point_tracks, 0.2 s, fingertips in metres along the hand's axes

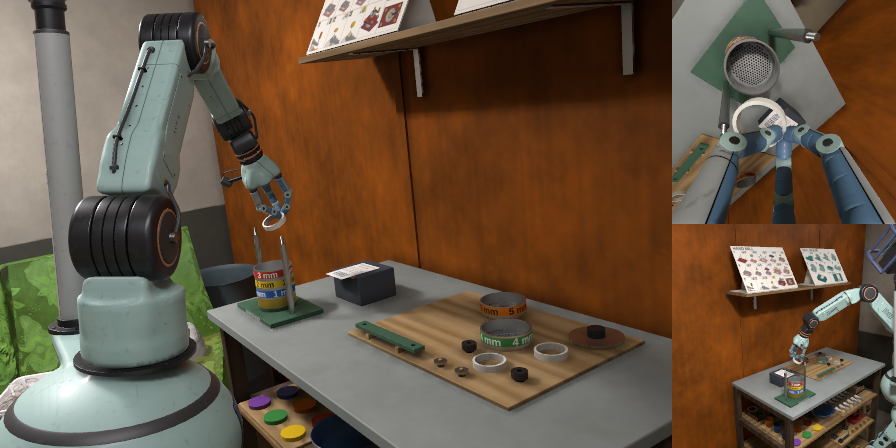R -135 -32 1504, 39 80 46, 57 -60 56, 0, tips 0 -10 146, 6 3 146, -7 3 145. Base. Camera 498, -12 -97 -19
0: (256.9, 168.4, 1.448)
1: (276.5, 212.2, 1.498)
2: (281.7, 207.4, 1.509)
3 thumb: (0.000, -0.010, 0.146)
4 index: (0.006, 0.003, 0.146)
5 middle: (-0.007, 0.003, 0.145)
base: (0.000, 0.000, 0.000)

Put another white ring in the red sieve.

0: (251.9, 181.5, 1.470)
1: (272.0, 223.8, 1.521)
2: (277.0, 218.8, 1.532)
3 thumb: (0.000, 0.004, 0.138)
4 index: (-0.006, -0.008, 0.137)
5 middle: (0.003, -0.006, 0.138)
